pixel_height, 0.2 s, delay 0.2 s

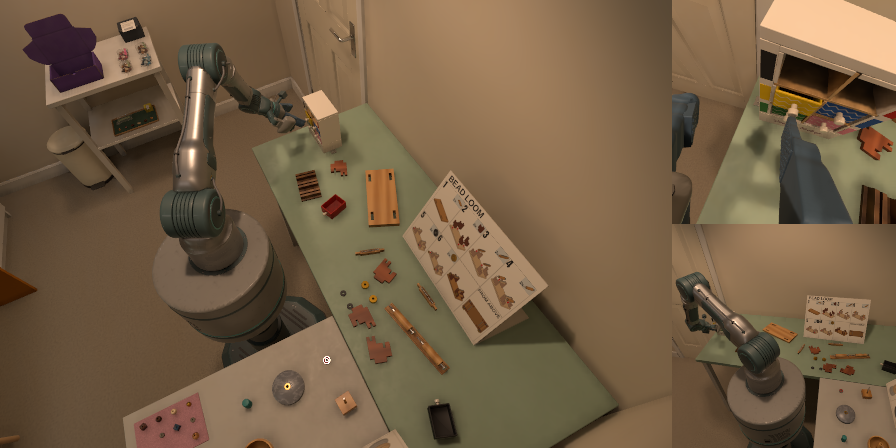R -251 1065 1240, 62 73 29, 43 0 -90, 90. Base. Camera 1164, -8 82 56, 100 10 0

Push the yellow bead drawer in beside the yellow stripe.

R302121099500500499500 B500500500
